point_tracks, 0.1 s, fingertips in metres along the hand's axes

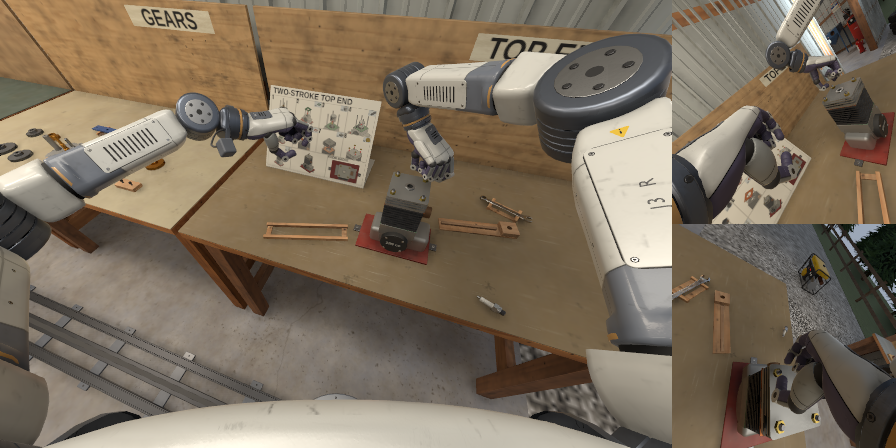R 230 -117 618, 0 64 77, 71 54 -45, 10, tips 17 29 106, 18 65 107, 7 44 74, -10 40 65, -22 39 59. L -85 -178 589, 45 38 81, -77 62 14, 10, tips 18 -29 106, 18 -65 108, 6 -44 74, -10 -40 66, -21 -39 59. Base. Head 0 50. Camera 632, 0 -64 -77
0: (441.3, 133.7, 0.526)
1: (420.2, 174.4, 0.625)
2: (430.7, 179.8, 0.611)
3 thumb: (0.017, 0.029, 0.106)
4 index: (0.018, 0.065, 0.107)
5 middle: (0.007, 0.044, 0.074)
6 ring: (-0.010, 0.040, 0.065)
7 little: (-0.022, 0.039, 0.059)
10: (266.7, 112.7, 0.492)
11: (295.4, 153.8, 0.591)
12: (304.8, 145.5, 0.587)
13 thumb: (0.018, -0.029, 0.106)
14 index: (0.018, -0.065, 0.108)
15 middle: (0.006, -0.044, 0.074)
16 ring: (-0.010, -0.040, 0.066)
17 little: (-0.021, -0.039, 0.059)
base: (0.000, 0.000, 0.000)
head: (-0.001, 0.879)

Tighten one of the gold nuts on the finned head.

0: (436.4, 134.9, 0.520)
1: (415.9, 176.7, 0.617)
2: (426.4, 180.3, 0.608)
3 thumb: (0.017, 0.031, 0.105)
4 index: (0.017, 0.064, 0.106)
5 middle: (0.006, 0.044, 0.073)
7 little: (-0.021, 0.039, 0.058)
10: (266.6, 112.7, 0.492)
11: (295.2, 153.8, 0.591)
12: (304.7, 145.5, 0.587)
head: (-0.002, 0.879)
